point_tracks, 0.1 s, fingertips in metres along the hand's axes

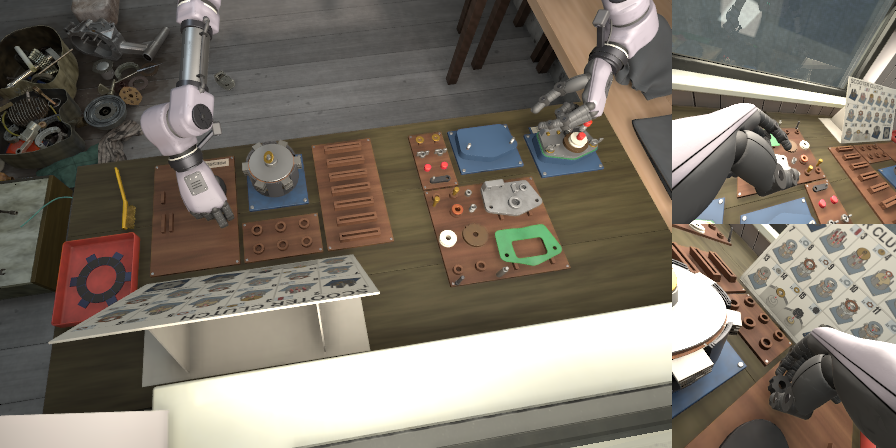R -251 -28 875, 1 43 90, 48 79 -38, 23, tips 14 25 125, 22 63 126, 5 64 126, -12 42 57, -27 38 53. L 416 -215 790, -77 37 52, -15 -90 41, 16, tips 15 -25 124, 22 -68 126, 5 -43 74, -11 -40 66, -27 -38 59. Base. Camera 814, 0 -42 -91
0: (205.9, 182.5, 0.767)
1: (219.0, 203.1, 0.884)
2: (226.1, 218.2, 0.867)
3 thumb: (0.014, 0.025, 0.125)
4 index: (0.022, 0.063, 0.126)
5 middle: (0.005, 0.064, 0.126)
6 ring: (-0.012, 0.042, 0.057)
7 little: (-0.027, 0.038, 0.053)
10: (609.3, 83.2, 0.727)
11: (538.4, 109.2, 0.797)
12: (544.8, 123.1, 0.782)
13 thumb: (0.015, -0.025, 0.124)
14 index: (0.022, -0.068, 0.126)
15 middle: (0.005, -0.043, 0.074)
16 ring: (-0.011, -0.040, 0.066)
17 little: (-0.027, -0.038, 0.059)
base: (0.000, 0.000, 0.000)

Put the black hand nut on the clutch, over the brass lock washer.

0: (203.2, 170.1, 0.737)
1: (217.6, 196.1, 0.850)
2: (224.1, 205.3, 0.840)
3 thumb: (0.017, 0.045, 0.120)
4 index: (0.021, 0.051, 0.122)
5 middle: (0.005, 0.056, 0.122)
6 ring: (-0.012, 0.043, 0.056)
7 little: (-0.027, 0.039, 0.051)
10: (609.2, 83.2, 0.727)
11: (538.3, 109.2, 0.797)
12: (544.8, 123.2, 0.782)
